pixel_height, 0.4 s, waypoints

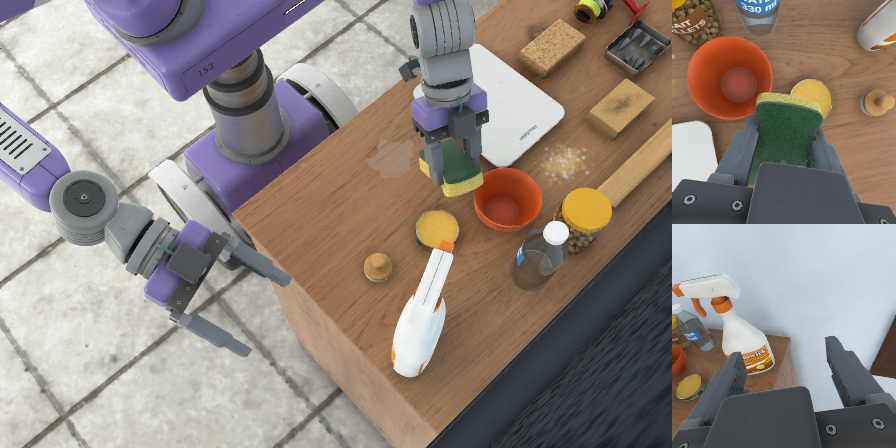R -121 681 205, 82 37 -42, -46 0 -89, 82. L 136 815 464, 15 90 -41, -92 -2 -38, 49. Camera 925, -5 91 42, 100 5 0

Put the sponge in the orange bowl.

R259311244 L505173122475508490498
